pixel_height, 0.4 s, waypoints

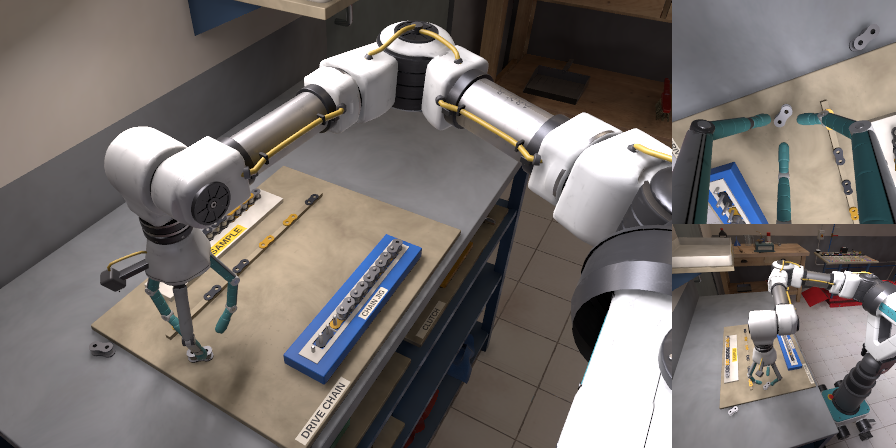R -208 644 511, 1 100 0, -14 0 99, 41, tips 0 -27 200, 23 13 199, -23 13 199. Base. Camera 694, -2 65 76, 100 3 0

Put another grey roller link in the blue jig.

R196341042500506501500t500501500i499499500m501500500 B500500500
